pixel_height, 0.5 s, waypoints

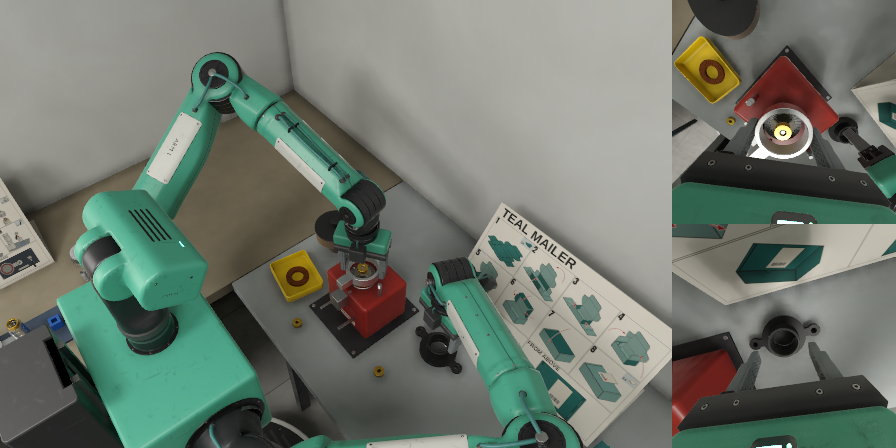R 174 1062 588, 0 100 0, 53 0 -85, 70. L 11 971 702, 0 100 0, 95 0 -31, 75. Base. Camera 1142, -4 76 65, 100 5 0

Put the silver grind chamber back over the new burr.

R440337065501492500500 L362267170500500500490 B500500500
